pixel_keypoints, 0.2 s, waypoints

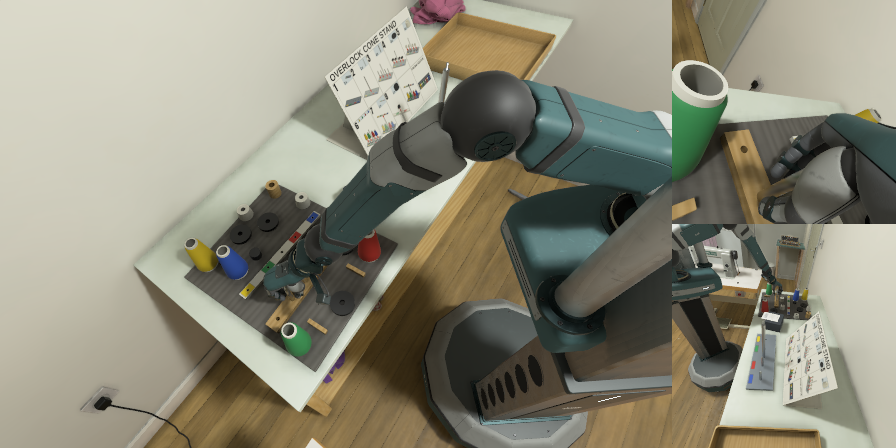R -110 166 839, 12 54 84, -99 5 11, 21, tips 15 28 124, 21 65 126, 4 65 125. Base. Camera 1636, -11 -54 -83

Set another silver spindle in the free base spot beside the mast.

R440571500460603500446604500t500505500i500494500m500495500 B500500500
